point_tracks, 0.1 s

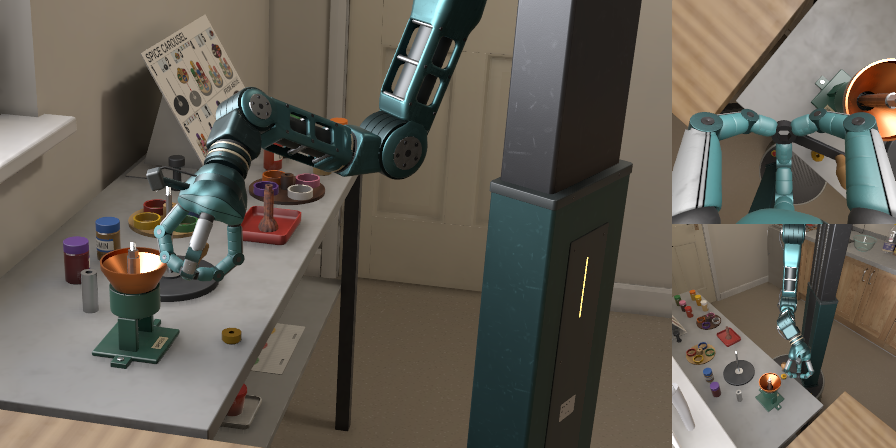R -201 74 1456, -34 94 10, -4 -12 99, 18, tips 0 -17 134, 15 9 135, -15 9 135. Base. Camera 774, 4 -93 -38
0: (215.0, 194.4, 1.444)
1: (184.4, 280.6, 1.437)
2: (187.1, 275.7, 1.475)
3: (0.000, -0.017, 0.134)
4: (0.015, 0.009, 0.135)
5: (-0.015, 0.009, 0.135)
base: (0.000, 0.000, 0.000)

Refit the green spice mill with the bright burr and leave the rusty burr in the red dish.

0: (194.6, 165.2, 1.456)
1: (164.9, 249.5, 1.462)
2: (167.2, 246.3, 1.485)
3: (0.000, -0.007, 0.126)
4: (-0.001, -0.001, 0.122)
5: (0.002, -0.001, 0.122)
